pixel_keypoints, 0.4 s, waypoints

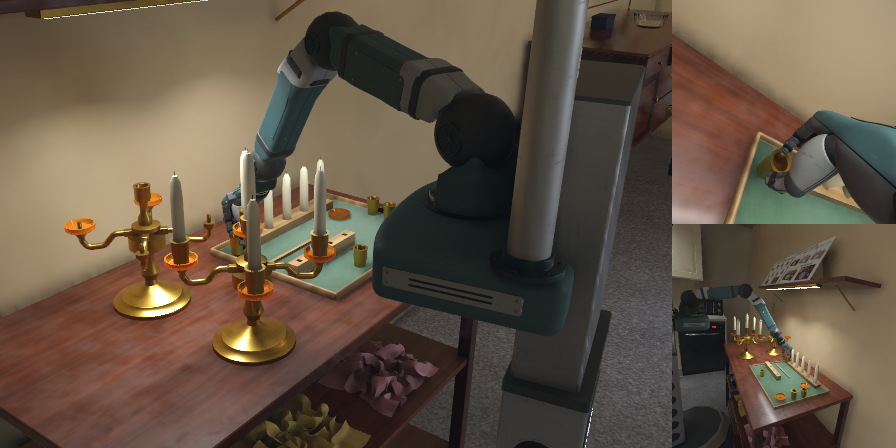R -227 29 1658, -2 92 40, -61 -32 72, 15, tips 15 25 124, 15 66 125, 7 44 67. Base. Camera 1503, 2 -92 -40

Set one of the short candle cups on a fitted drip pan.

R389393470394472475389468468t501515496i502486496m500500495 B500500500
